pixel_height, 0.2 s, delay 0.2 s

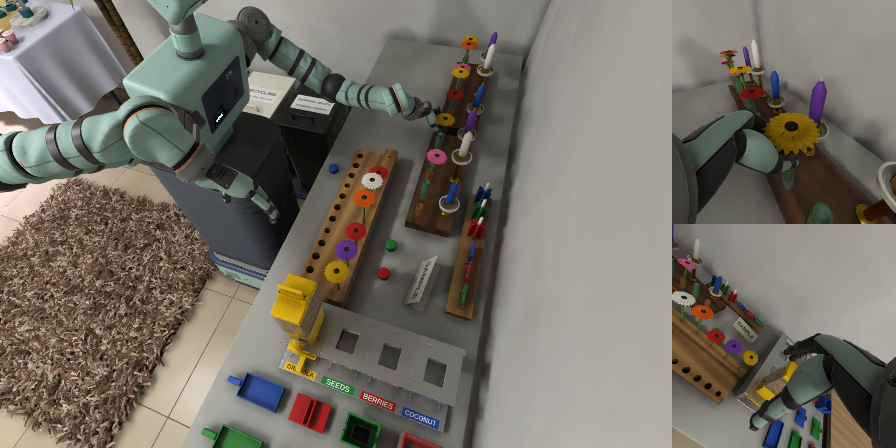R -193 507 372, 0 100 6, 92 2 -38, 81, tips 13 -10 103, 18 89 104, 3 90 105. L 267 768 819, 53 75 -38, -51 -8 -86, 5, tips 13 -29 105, 18 -44 106, 3 -48 105. Base. Camera 898, -6 84 54, 100 7 0

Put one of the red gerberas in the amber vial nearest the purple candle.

R249206392500500500500t500500500i500500500 L437127136500500500526t500512499i500483499m500488500 B500500500
